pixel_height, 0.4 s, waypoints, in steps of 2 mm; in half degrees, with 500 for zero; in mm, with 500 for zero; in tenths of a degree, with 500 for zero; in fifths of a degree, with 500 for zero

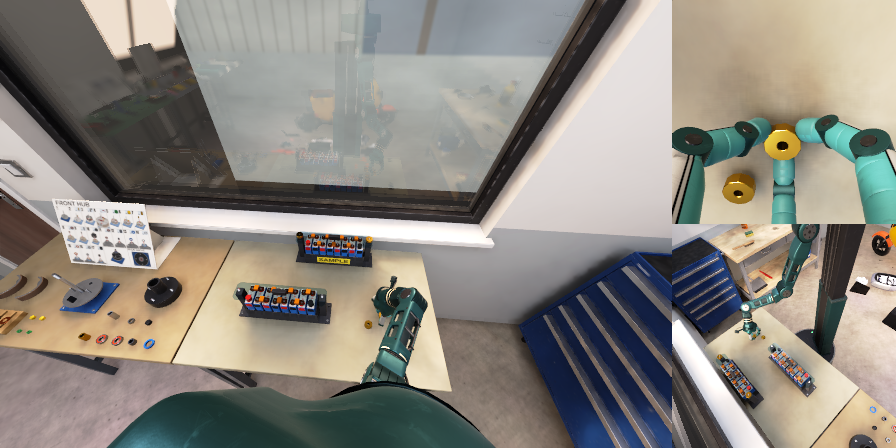R 182 864 350, 0 100 0, 62 0 -79, 24, tips 0 -21 152, 17 10 152, -18 10 152. Base. Head 34 46. Camera 1730, 0 72 70, 100 0 0

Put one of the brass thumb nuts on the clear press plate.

R370304467497486501485t500506497i491495496m508495496 B500500500
